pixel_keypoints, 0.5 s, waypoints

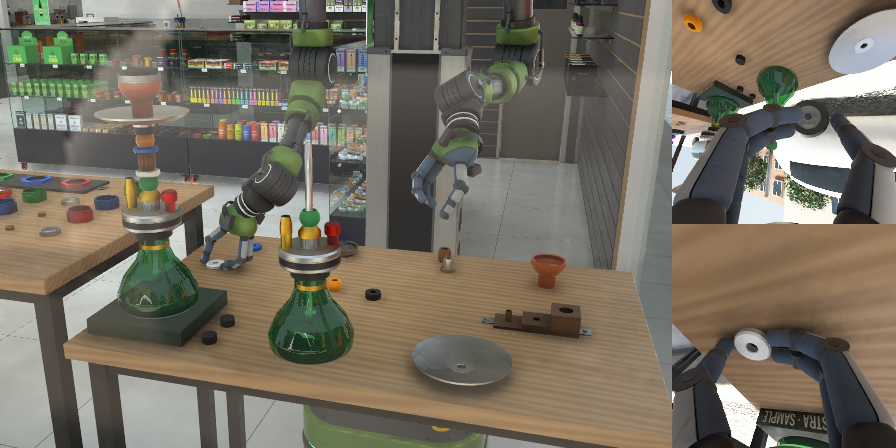R -242 100 1554, -24 93 27, 86 33 -38, 42, tips 0 -67 145, 12 -8 132, -12 -7 134. L 156 -39 1235, -53 84 -10, 55 26 -79, 37, tips 0 62 146, 12 9 131, -12 6 136. Base. Camera 1277, 0 -95 -31

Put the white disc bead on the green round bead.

R403490500383558499401571501t500510501i500501501m500500500 L620384500595471502576461498t500500500i500501499m500500500 B500500500
